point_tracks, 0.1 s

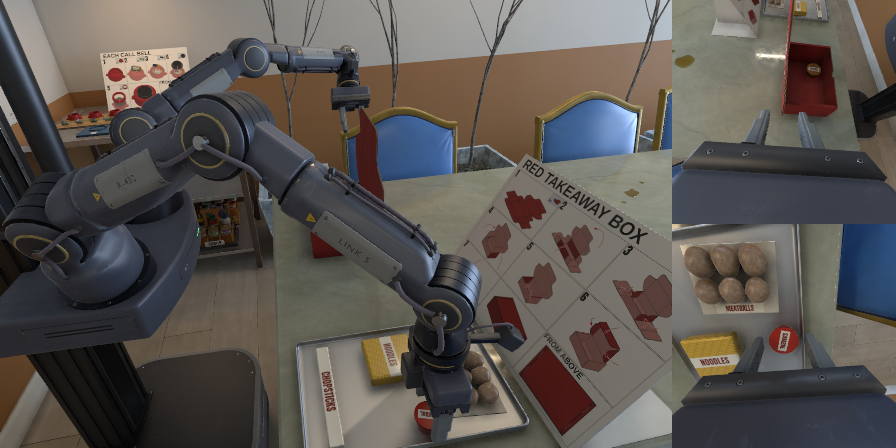R 137 267 564, 5 85 53, 12 52 -84, 59. L 52 -278 1131, 11 96 -25, -99 9 -8, 40. Base. Camera 571, -5 -85 -52
0: (437.9, 352.7, 0.500)
1: (421.6, 384.8, 0.597)
2: (439.6, 435.7, 0.530)
10: (348.2, 89.9, 1.161)
11: (342.7, 127.1, 1.128)
12: (363.4, 125.6, 1.133)
base: (0.000, 0.000, 0.000)

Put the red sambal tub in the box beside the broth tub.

0: (436.6, 359.5, 0.507)
1: (420.8, 390.2, 0.604)
2: (438.4, 441.2, 0.537)
10: (348.0, 89.8, 1.161)
11: (342.6, 127.1, 1.128)
12: (363.3, 125.6, 1.133)
